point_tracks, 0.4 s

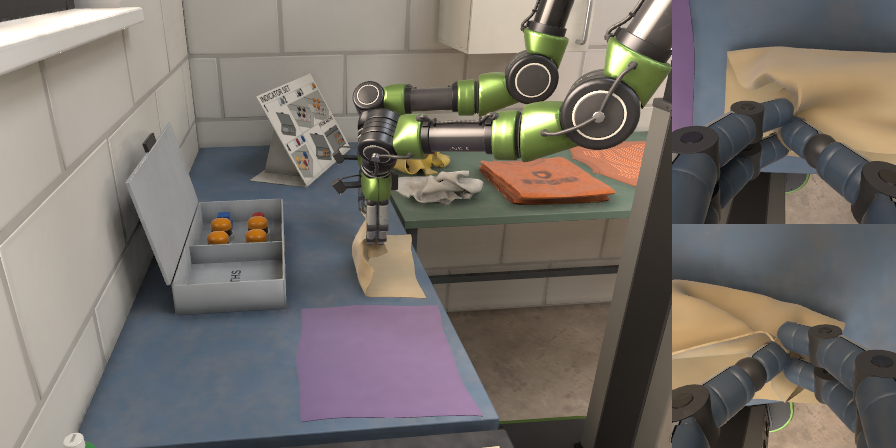R 72 -42 1308, -4 91 41, -5 -41 91, 0, tips 0 -5 146, 12 5 147, -12 7 147. L 78 26 1136, 1 91 40, -5 -40 91, 0, tips 0 7 146, 12 -3 147, -12 -3 147. Base. Camera 594, -1 -91 -41
0: (369.9, 154.8, 1.259)
1: (366.7, 206.4, 1.299)
2: (365.8, 203.1, 1.317)
3: (0.000, -0.005, 0.146)
4: (0.012, 0.005, 0.147)
5: (-0.012, 0.007, 0.147)
10: (375.1, 179.2, 1.088)
11: (373.5, 233.7, 1.146)
12: (374.7, 237.9, 1.127)
13: (0.000, 0.007, 0.146)
14: (0.012, -0.003, 0.147)
15: (-0.012, -0.003, 0.147)
base: (0.000, 0.000, 0.000)

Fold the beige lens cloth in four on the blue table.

0: (357.4, 155.4, 1.259)
1: (349.6, 206.5, 1.299)
2: (349.4, 203.2, 1.317)
3: (0.000, 0.022, 0.128)
4: (0.012, -0.017, 0.135)
5: (-0.012, -0.014, 0.136)
10: (349.1, 181.9, 1.091)
11: (349.0, 236.1, 1.149)
12: (349.3, 240.4, 1.130)
13: (0.000, -0.021, 0.129)
14: (0.012, 0.019, 0.135)
15: (-0.012, 0.019, 0.135)
